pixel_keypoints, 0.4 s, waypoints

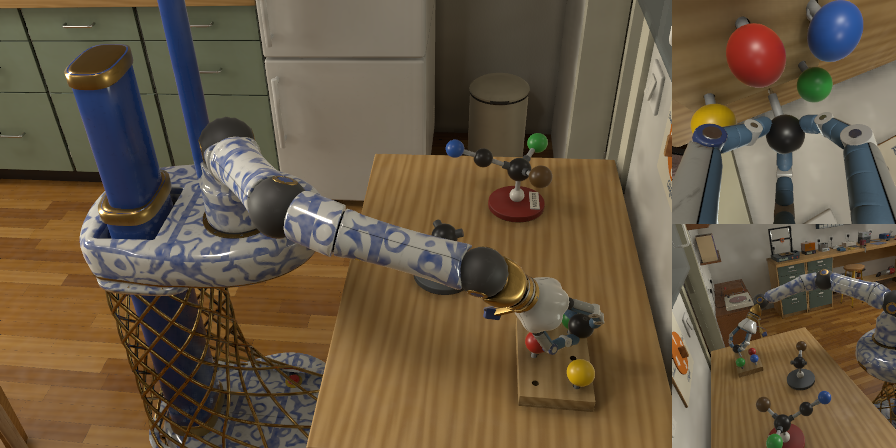R 402 168 1211, 74 39 55, 43 -90 5, 33, tips 0 -22 145, 22 13 145, -22 13 145. Base. Camera 1001, -7 -79 -60

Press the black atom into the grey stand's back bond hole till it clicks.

R708530491718590512731564513t500533479i459476465m541476466 B500500500
